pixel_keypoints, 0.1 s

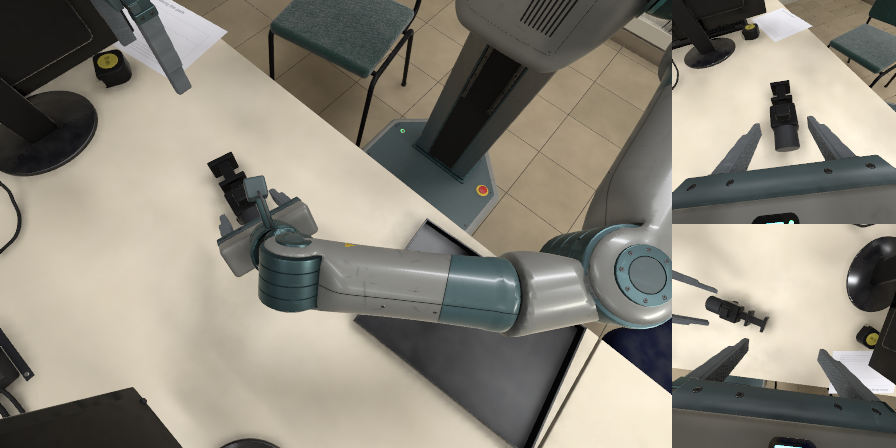R -283 -254 489, -4 35 94, -74 -64 20, 128. L -152 -27 568, -41 -30 86, 84 -49 22, 86. Camera 633, 4 -35 -94

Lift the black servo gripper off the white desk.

R266134500347292500288215500 L428508521
